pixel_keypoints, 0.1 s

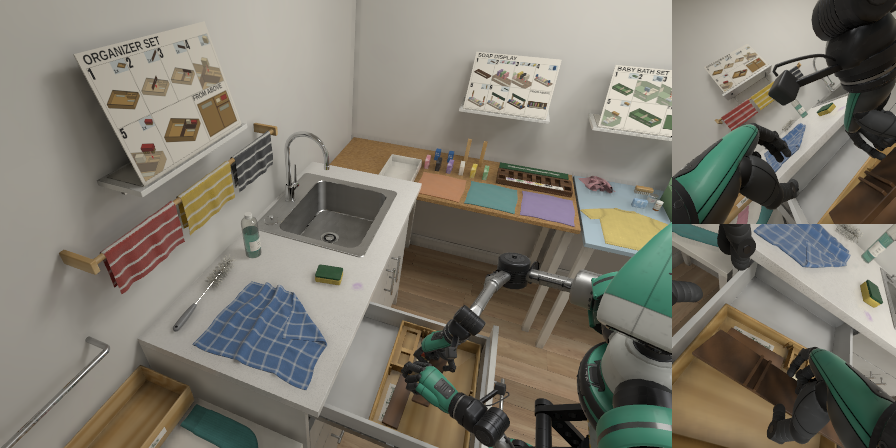R 295 423 1151, 22 88 42, -83 -6 56, 27, tips 17 19 107, 16 77 108, 6 45 64, -10 42 57, -22 41 52. L 200 404 1008, -43 36 83, 53 84 -9, 33, tips 15 -23 124, 24 -70 125, 6 -71 125, -10 -40 66, -21 -39 59. Base. Camera 1164, 1 -81 -59

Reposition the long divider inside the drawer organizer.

R589658508603708504592705498t500503499i501496499m500500500r500500500l501499500 L610724511584740510574713509t500500500i500500500m500500500r500500500l500500500 B500500500
